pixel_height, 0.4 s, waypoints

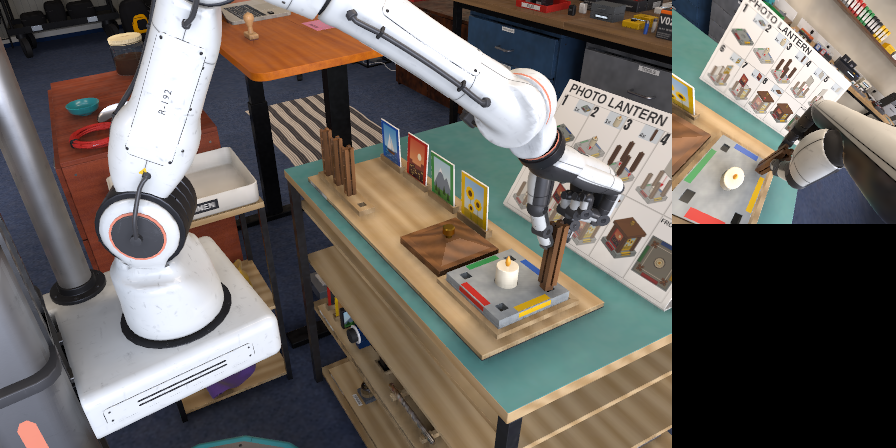R 325 539 773, 1 100 0, 90 -1 43, 6, tips 24 47 176, 22 84 178, 10 64 89, -14 61 80, -31 59 72. Base. Camera 688, -4 54 84, 100 7 0

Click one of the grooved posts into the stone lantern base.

R556233156512500497494t501519494i503480493m500500500r500500500l501500500 B500500500
